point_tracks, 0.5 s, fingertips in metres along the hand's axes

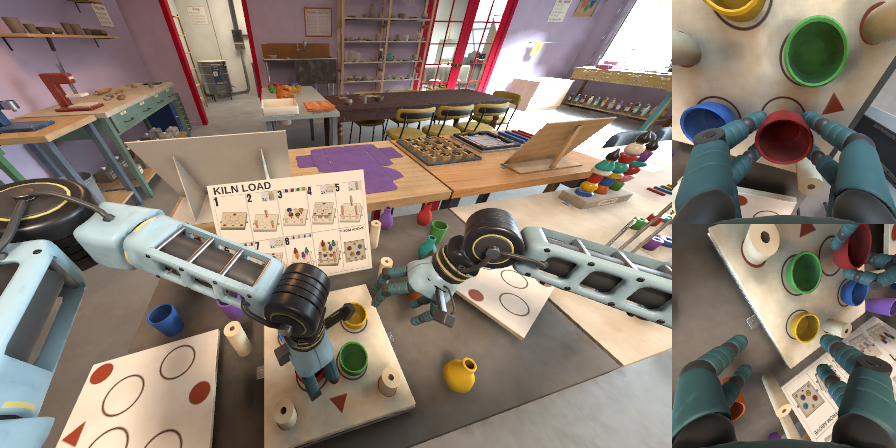R 124 160 456, -43 64 63, -88 -45 -14, 75, tips 19 -46 131, 19 45 131, -19 45 131, -19 -45 131. L -46 264 418, 0 78 63, 56 53 -64, 35, tips 19 26 130, 19 -25 131, -19 -27 131, -19 27 131. Base. Camera 552, 0 -77 -63
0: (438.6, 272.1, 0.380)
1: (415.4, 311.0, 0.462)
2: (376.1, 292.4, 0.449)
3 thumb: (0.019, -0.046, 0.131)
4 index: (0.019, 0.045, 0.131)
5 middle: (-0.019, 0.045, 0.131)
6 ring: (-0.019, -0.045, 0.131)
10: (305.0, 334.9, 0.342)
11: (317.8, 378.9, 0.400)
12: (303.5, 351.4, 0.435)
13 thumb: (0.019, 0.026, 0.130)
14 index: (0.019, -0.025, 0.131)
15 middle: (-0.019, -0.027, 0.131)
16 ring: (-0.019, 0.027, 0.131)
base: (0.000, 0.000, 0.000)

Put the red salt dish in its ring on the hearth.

0: (438.5, 272.1, 0.379)
1: (415.5, 311.0, 0.462)
2: (375.9, 292.4, 0.449)
3 thumb: (0.019, -0.045, 0.131)
10: (305.7, 340.1, 0.355)
11: (315.9, 378.0, 0.418)
12: (305.8, 358.4, 0.444)
13 thumb: (0.019, 0.015, 0.127)
14 index: (0.019, -0.008, 0.125)
15 middle: (-0.019, -0.008, 0.125)
16 ring: (-0.019, 0.009, 0.126)
